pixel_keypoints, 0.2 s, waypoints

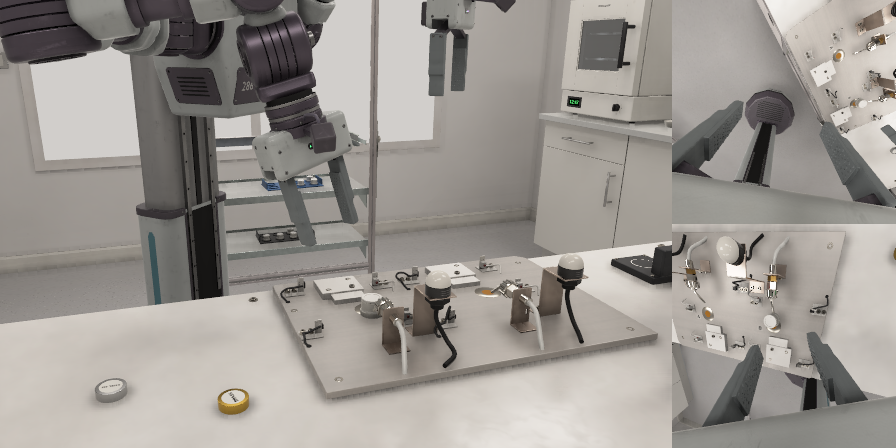R -8 8 722, 27 91 31, -77 40 -50, 57. L 182 -225 933, 0 95 30, -47 27 -84, 104. Camera 344, 0 -96 -29

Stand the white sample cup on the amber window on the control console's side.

R507404528538529522498552529 L614175500598296500621289500
